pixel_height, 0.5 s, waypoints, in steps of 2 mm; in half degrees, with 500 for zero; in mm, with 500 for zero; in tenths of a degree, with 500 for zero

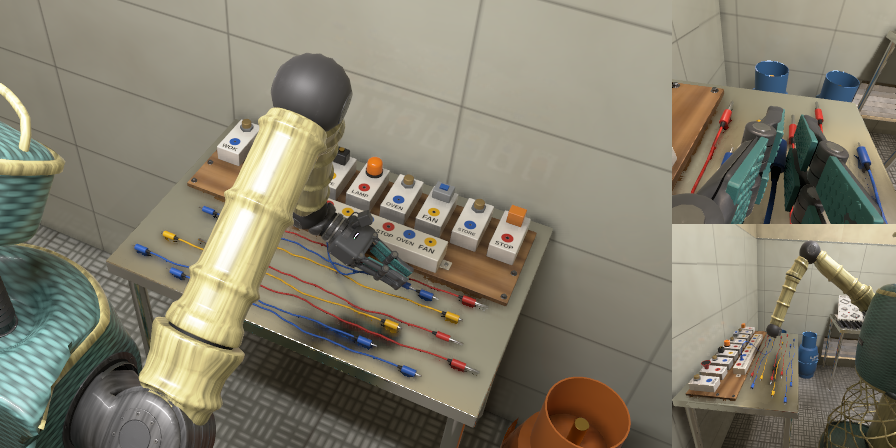R 170 1237 1040, 82 39 -41, -49 14 -86, 12. Base. Camera 2198, 3 72 69, 100 -4 0

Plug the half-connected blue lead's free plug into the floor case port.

R359228515553549504488 B500500500
